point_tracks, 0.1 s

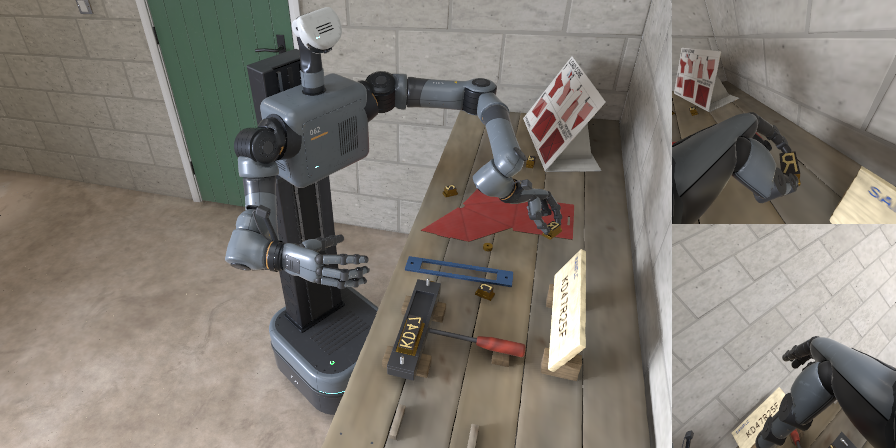R 28 56 1093, 92 -15 35, 38 41 -83, 96, tips 17 -13 122, 29 106 123, 6 107 125, -18 107 121. L 568 2 1416, 48 87 12, -72 47 -52, 16, tips 16 -24 123, 25 -68 124, 6 -45 63, -14 -43 57. Base. Camera 1056, -8 -80 -60
0: (292.8, 260.7, 1.051)
1: (337.7, 238.2, 1.141)
2: (360.4, 264.1, 1.045)
3: (0.017, -0.013, 0.122)
4: (0.029, 0.106, 0.123)
5: (0.006, 0.107, 0.125)
6: (-0.018, 0.107, 0.121)
10: (529.6, 184.0, 1.401)
11: (545.6, 227.0, 1.407)
12: (552.5, 220.7, 1.425)
13: (0.016, -0.024, 0.123)
14: (0.025, -0.068, 0.124)
15: (0.006, -0.045, 0.063)
16: (-0.014, -0.043, 0.057)
base: (0.000, 0.000, 0.000)

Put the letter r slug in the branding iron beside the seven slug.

0: (292.6, 260.6, 1.051)
1: (337.5, 238.1, 1.142)
2: (360.3, 263.9, 1.046)
10: (517.5, 190.3, 1.383)
11: (532.9, 233.6, 1.390)
12: (537.8, 230.2, 1.399)
13: (0.019, -0.039, 0.120)
14: (0.024, -0.055, 0.120)
16: (-0.013, -0.043, 0.057)
